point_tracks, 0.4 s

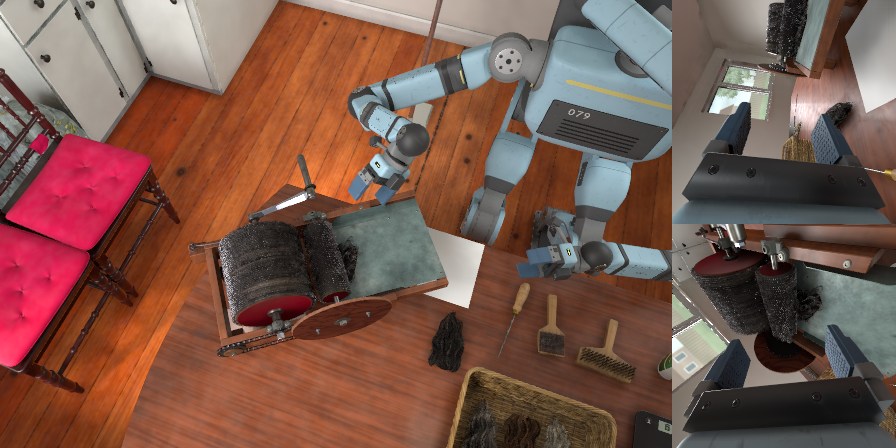R 81 -73 1280, -56 70 44, 68 8 73, 94. L 484 101 1313, -99 11 -4, 2 46 89, 75. Camera 1420, -1 -46 -89
0: (397.9, 156.3, 1.227)
1: (352.8, 190.5, 1.238)
2: (382.1, 196.1, 1.321)
10: (573.6, 257.6, 1.317)
11: (521.4, 270.2, 1.355)
12: (533.0, 255.3, 1.271)

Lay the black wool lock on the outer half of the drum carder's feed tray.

0: (412.3, 168.9, 1.170)
1: (370.1, 207.7, 1.212)
2: (403.5, 201.6, 1.283)
10: (606.7, 235.8, 1.279)
11: (556.1, 258.2, 1.304)
12: (571.0, 242.0, 1.220)
